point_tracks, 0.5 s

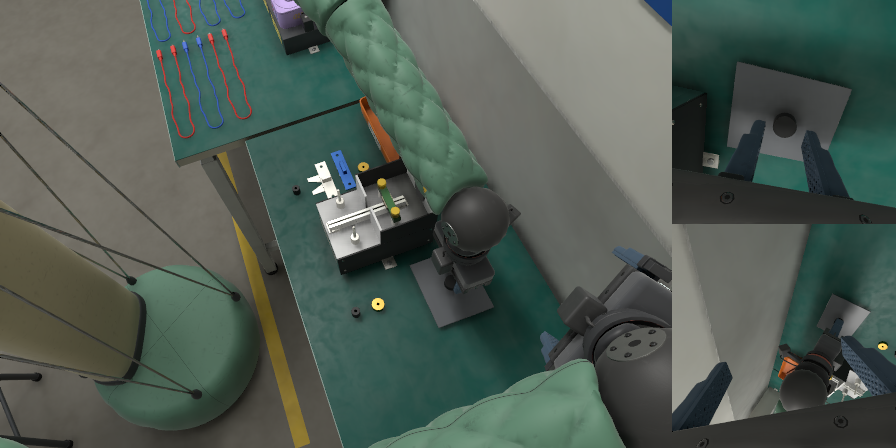R 270 83 502, 26 -14 96, -52 81 26, 110. L 206 89 814, 9 46 88, 33 82 -46, 38. Base. Camera 836, -10 -46 -88
0: (623.5, 343.6, 0.388)
1: (628.4, 252.2, 0.485)
2: (547.8, 345.1, 0.519)
10: (463.8, 245.6, 0.708)
11: (460.8, 289.1, 0.801)
12: (446.0, 259.9, 0.828)
base: (0.000, 0.000, 0.000)

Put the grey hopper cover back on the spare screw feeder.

0: (623.7, 343.7, 0.388)
1: (628.5, 252.2, 0.485)
2: (547.9, 345.2, 0.519)
10: (460.4, 253.6, 0.734)
11: (458.1, 294.8, 0.826)
12: (443.8, 266.4, 0.853)
